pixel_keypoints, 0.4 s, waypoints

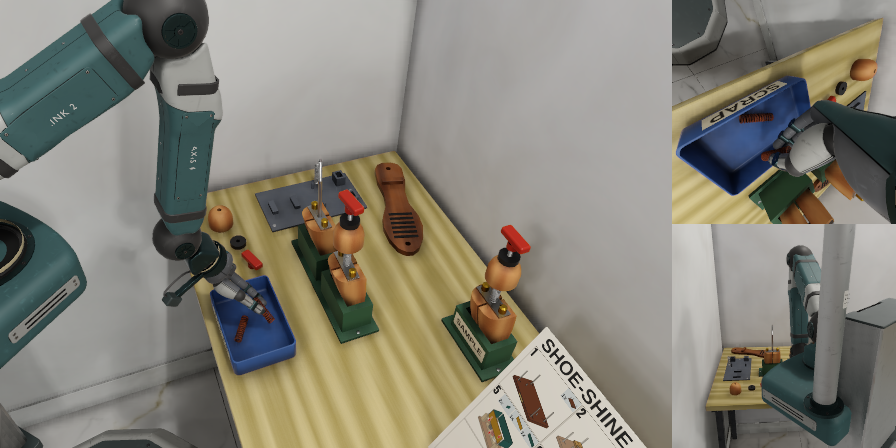R -149 155 1073, 70 66 27, -27 -12 96, 7, tips 16 34 124, 21 56 125, 4 58 125. Base. Camera 1687, 4 -72 -69

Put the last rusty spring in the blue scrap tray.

R374574517422636521421631514t500505499i500497499m500497499 B500500500
